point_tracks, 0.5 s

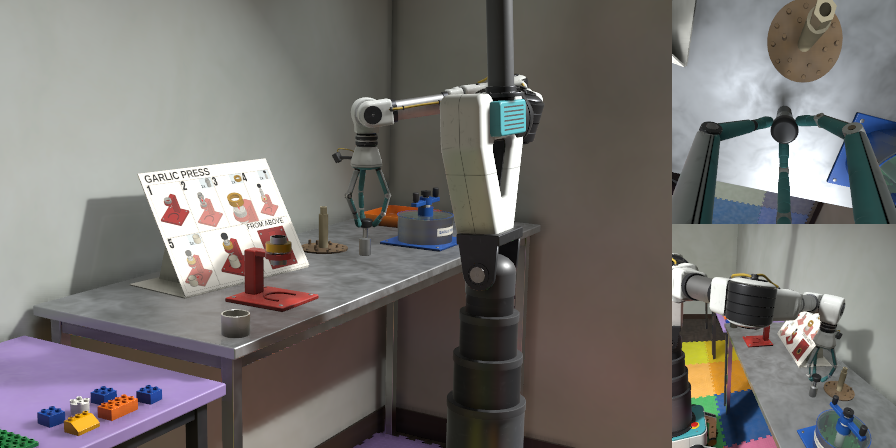R 80 -6 2623, 0 98 17, 74 -11 66, 35, tips 0 -24 200, 22 12 200, -20 11 200. Base. Camera 551, 1 -98 -18
0: (365.2, 176.2, 2.602)
1: (357.3, 222.0, 2.605)
2: (372.2, 219.7, 2.641)
3: (0.000, -0.024, 0.200)
4: (0.022, 0.012, 0.200)
5: (-0.020, 0.011, 0.200)
base: (0.000, 0.000, 0.000)

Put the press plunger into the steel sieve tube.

0: (363.4, 169.2, 2.588)
1: (357.7, 214.9, 2.596)
2: (368.2, 213.4, 2.621)
3: (0.000, -0.009, 0.195)
4: (0.003, 0.001, 0.193)
5: (-0.001, 0.001, 0.193)
